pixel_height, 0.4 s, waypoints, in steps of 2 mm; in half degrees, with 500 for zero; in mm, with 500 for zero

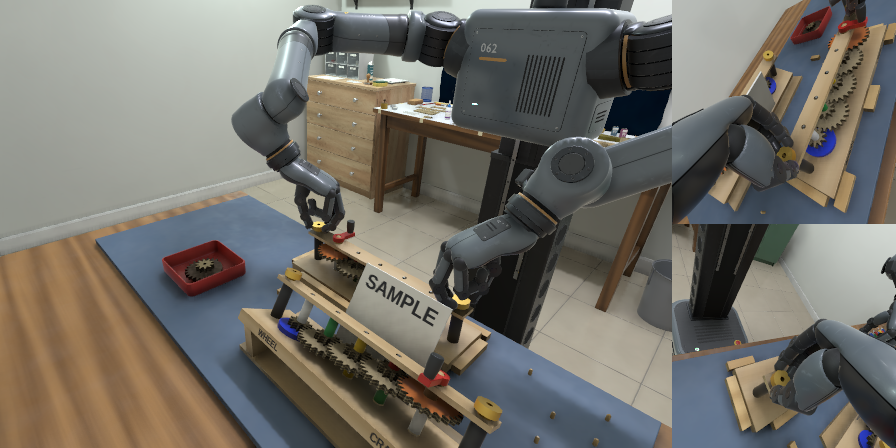R -25 349 692, 0 100 1, 99 0 -14, 18, tips 16 29 123, 25 63 125, 6 63 124, -13 41 62. L 193 349 466, 1 100 0, 100 -1 9, 17, tips 18 -30 123, 25 -63 124, 6 -65 124, -13 -40 59. Camera 1260, 1 45 89, 100 -3 0

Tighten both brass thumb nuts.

R318221456499547500485t502515496i499493498m500494498r500500496 L461295456500547501485t501487496i499507498m500505498r500499499
